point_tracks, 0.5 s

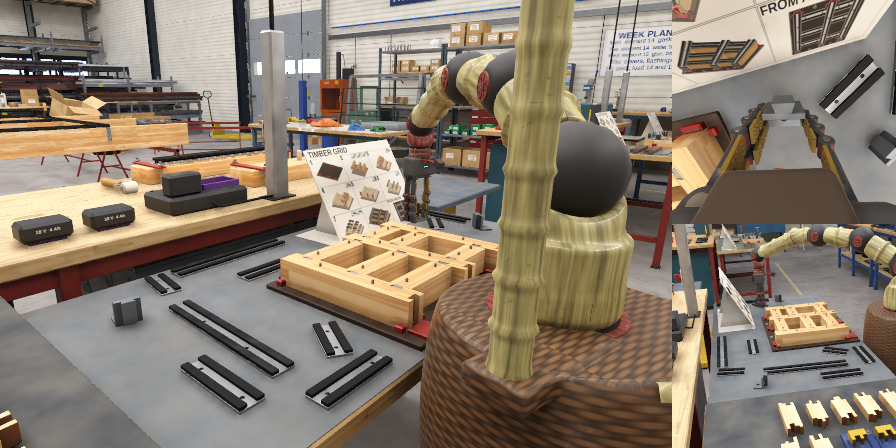R 253 -31 1471, 1 96 27, 80 -17 58, 49. Base. Camera 436, 0 -96 -27
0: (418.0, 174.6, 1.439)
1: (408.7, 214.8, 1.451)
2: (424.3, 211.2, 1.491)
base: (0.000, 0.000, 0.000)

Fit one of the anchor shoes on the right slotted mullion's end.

0: (436.9, 153.6, 1.339)
1: (428.4, 196.8, 1.354)
2: (440.9, 193.9, 1.389)
